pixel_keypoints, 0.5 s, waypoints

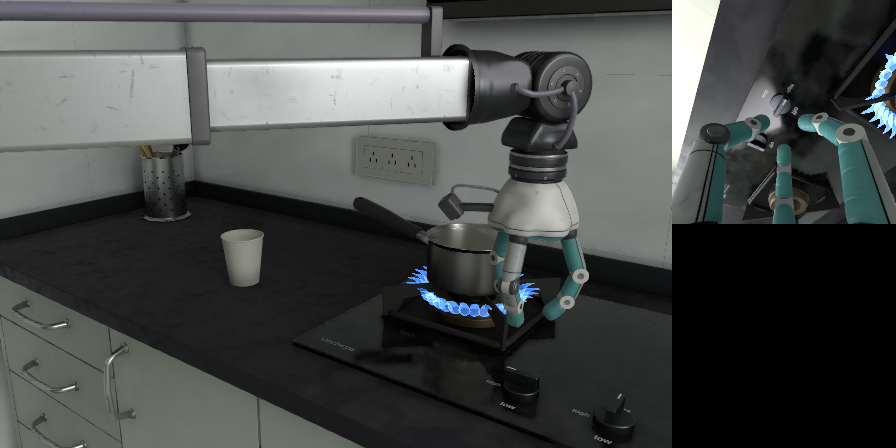R 217 94 710, 1 96 27, 62 -22 76, 38, tips 0 -27 147, 23 14 146, -23 14 147. Camera 400, -1 -96 -27

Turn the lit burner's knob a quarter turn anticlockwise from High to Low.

R693520516675680518694655512t500500500i500500501m500500501
